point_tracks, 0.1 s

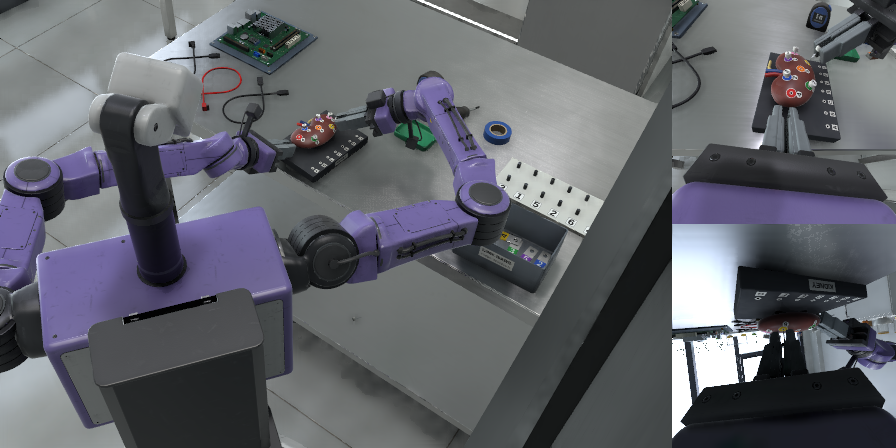R 15 -223 1563, -88 14 46, -20 76 -62, 8. L -107 -163 1548, 58 -14 80, 73 54 -43, 8. Camera 1913, 4 -65 -76
0: (392.3, 108.5, 1.507)
1: (343.3, 116.2, 1.572)
2: (340.8, 125.0, 1.554)
10: (247.9, 151.0, 1.452)
11: (289.9, 150.8, 1.542)
12: (280.7, 144.3, 1.554)

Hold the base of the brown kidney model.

0: (391.4, 109.1, 1.511)
1: (342.2, 118.1, 1.573)
2: (340.5, 124.2, 1.560)
10: (247.9, 151.3, 1.453)
11: (290.0, 151.5, 1.544)
12: (280.5, 144.8, 1.556)
